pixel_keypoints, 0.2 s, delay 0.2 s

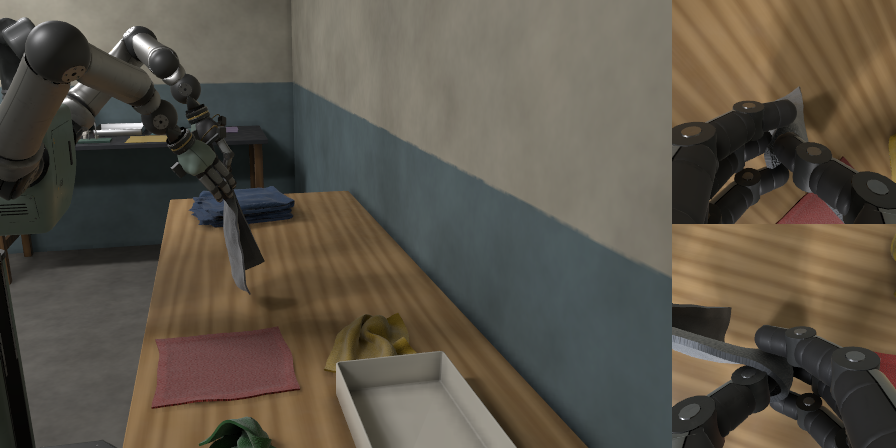R -262 -78 1484, 52 66 54, 52 25 -82, 0, tips 0 -8 145, 23 -7 143, 0 9 149, -23 -4 143. L -301 -143 1680, 37 88 31, 82 -15 -56, 0, tips 0 3 142, 23 -2 143, 0 -15 148, -23 -2 144. Base. Camera 674, 0 -96 -29

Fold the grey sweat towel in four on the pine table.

R357395500t500517491i500500500m500485494r500499499 L371356498390418501386419497t500494497i500499500m500512496r500500500 B500500500
